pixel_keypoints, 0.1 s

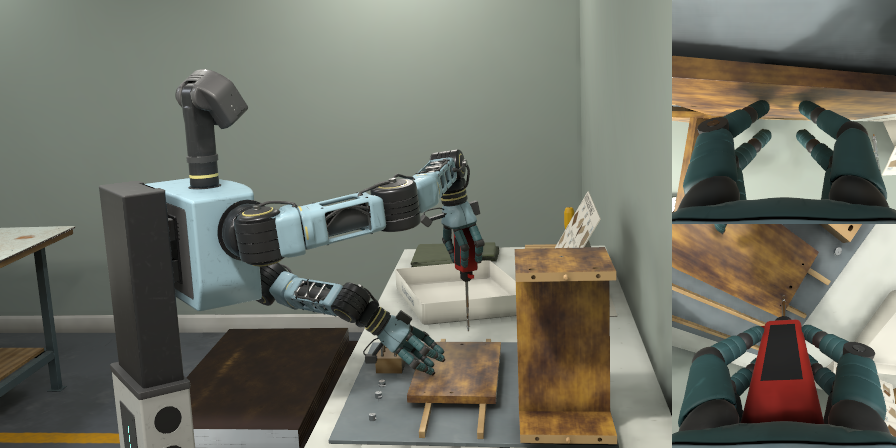R 300 77 2172, 22 95 24, -29 -17 94, 35, tips 18 -27 129, 19 24 130, -19 25 130, -19 -25 130. L 212 296 2055, 82 57 6, 7 -20 98, 30, tips 19 23 131, 19 -23 131, -19 -22 131, -19 22 131. Base. Camera 770, -6 -98 -20

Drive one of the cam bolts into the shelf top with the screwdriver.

R633484503648559508639554500t500530488i504455470m505456474r504545469 L552659502595700504596713500t501504501i500495502m500500500r500500500 B500500500
